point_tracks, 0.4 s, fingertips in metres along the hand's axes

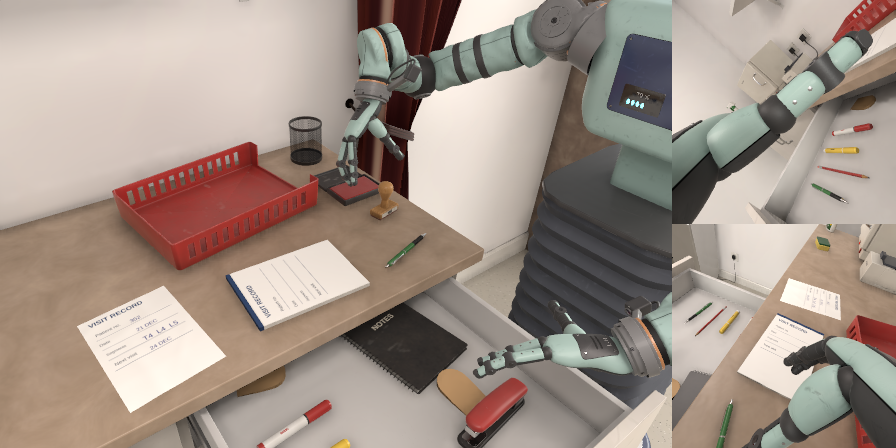R 70 -99 880, 40 87 28, -85 47 -24, 81, tips 13 -10 103, 18 89 104, 3 90 105. L 237 200 618, -41 75 52, 91 34 22, 81, tips 104 -16 34, 20 -109 93, 3 -117 95. Camera 1493, 0 -82 -57
0: (347.8, 101.9, 0.846)
1: (398.4, 153.8, 0.892)
2: (350.7, 179.3, 0.868)
3 thumb: (0.013, -0.010, 0.103)
4 index: (0.018, 0.089, 0.104)
5 middle: (0.003, 0.090, 0.105)
10: (594.2, 322.3, 0.556)
11: (561.7, 396.5, 0.629)
12: (493.7, 374.6, 0.607)
13 thumb: (0.104, -0.016, 0.034)
14 index: (0.020, -0.109, 0.093)
15 middle: (0.003, -0.117, 0.095)

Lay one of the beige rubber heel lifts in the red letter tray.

0: (395.8, 177.2, 0.763)
1: (453.0, 225.3, 0.809)
2: (403.7, 259.9, 0.787)
10: (595.5, 323.5, 0.554)
11: (561.9, 397.5, 0.628)
12: (494.1, 374.7, 0.606)
14 index: (0.020, -0.110, 0.093)
